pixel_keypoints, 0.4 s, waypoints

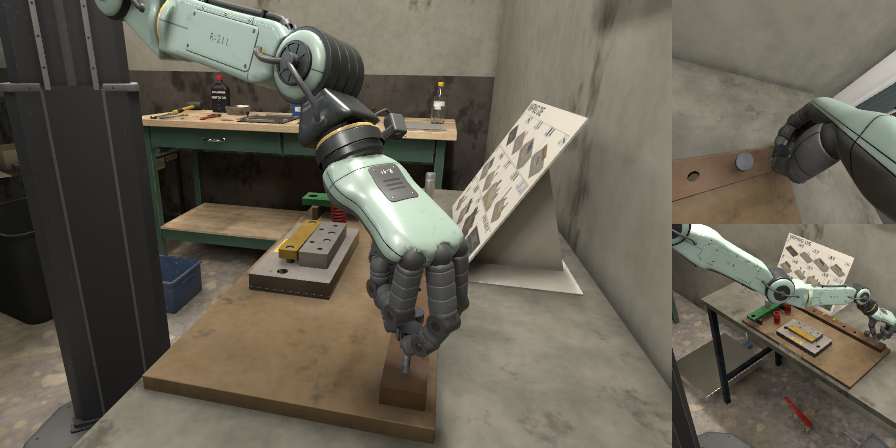R 69 98 427, -1 94 33, 60 27 -75, 16, tips 20 38 148, 31 74 149, 7 73 149, -13 49 73. Base. Camera 321, 2 -94 -33

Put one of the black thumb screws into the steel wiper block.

R564412547550581529565593556t502524492i497488496m500488495r500502496 B500500500
